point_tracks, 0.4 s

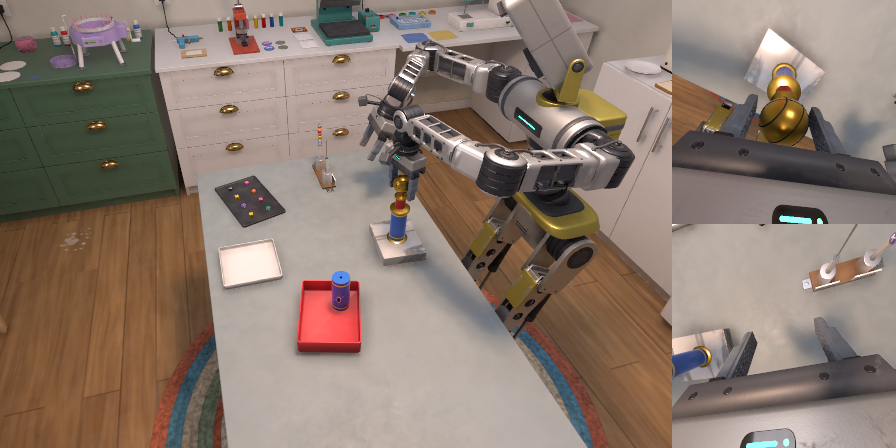R 98 -230 1539, -43 76 50, -23 -62 75, 76. L 178 -94 1343, 0 77 63, -54 -53 65, 66. Base. Camera 1787, 0 -77 -64
0: (385.1, 114.8, 1.480)
1: (371.0, 156.5, 1.503)
2: (362.4, 140.6, 1.575)
10: (404.9, 149.5, 1.267)
11: (391.0, 180.4, 1.371)
12: (411.3, 196.1, 1.315)
base: (0.000, 0.000, 0.000)

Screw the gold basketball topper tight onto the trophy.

10: (405.2, 149.6, 1.266)
11: (384.9, 187.2, 1.346)
12: (417.1, 189.1, 1.340)
